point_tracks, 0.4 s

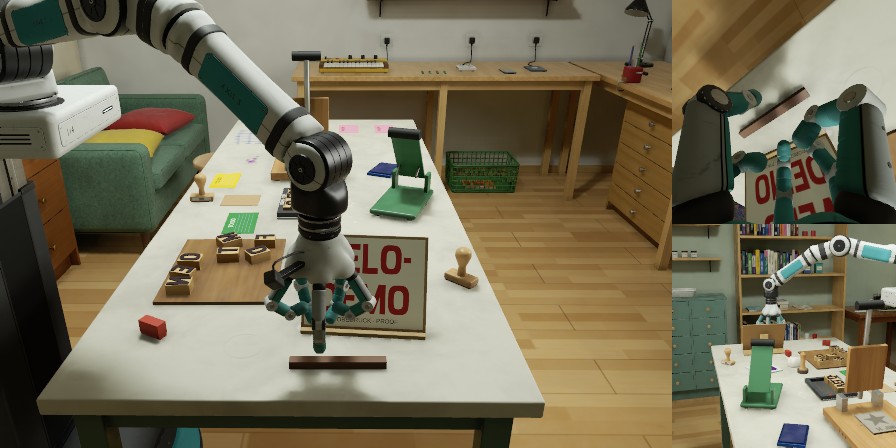R -23 147 850, 0 91 41, 1 -41 91, 50, tips 0 -54 146, 25 -8 109, 13 18 147, -13 18 146, -25 -8 108. Base. Camera 558, 0 -91 -40
0: (318.9, 249.7, 0.801)
1: (319.0, 335.0, 0.818)
2: (320.4, 308.4, 0.882)
3: (0.000, -0.054, 0.146)
4: (0.025, -0.008, 0.109)
5: (0.013, 0.018, 0.147)
6: (-0.013, 0.018, 0.146)
7: (-0.025, -0.008, 0.108)
base: (0.000, 0.000, 0.000)

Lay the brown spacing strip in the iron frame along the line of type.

0: (320.3, 263.6, 0.807)
1: (320.5, 348.2, 0.823)
2: (321.8, 321.0, 0.887)
4: (0.026, -0.008, 0.109)
6: (-0.014, 0.018, 0.146)
